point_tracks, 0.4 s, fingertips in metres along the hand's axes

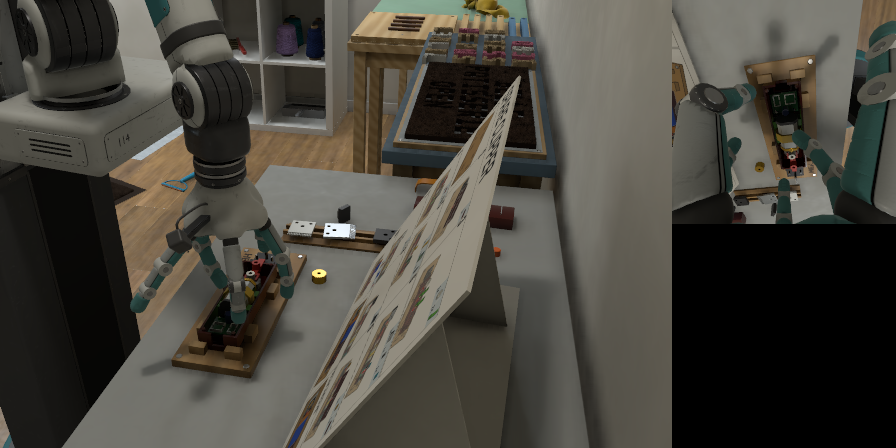R -134 75 841, 0 87 50, -26 -48 84, 102, tips 0 -63 147, 113 -37 129, 11 15 147, -56 78 143, -66 -21 153. Base. Camera 1364, 0 -87 -50
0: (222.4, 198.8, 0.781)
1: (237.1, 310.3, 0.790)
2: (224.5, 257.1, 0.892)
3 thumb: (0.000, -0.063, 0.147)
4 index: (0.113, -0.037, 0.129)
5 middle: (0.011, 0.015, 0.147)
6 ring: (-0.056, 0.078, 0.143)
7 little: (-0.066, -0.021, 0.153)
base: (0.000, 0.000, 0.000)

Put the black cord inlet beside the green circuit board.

0: (255.7, 174.8, 0.839)
1: (246.2, 273.7, 0.858)
2: (274.1, 236.5, 0.939)
3 thumb: (0.000, -0.053, 0.147)
4 index: (0.113, -0.036, 0.129)
5 middle: (0.012, 0.016, 0.146)
6 ring: (-0.040, 0.055, 0.147)
7 little: (-0.112, -0.037, 0.129)
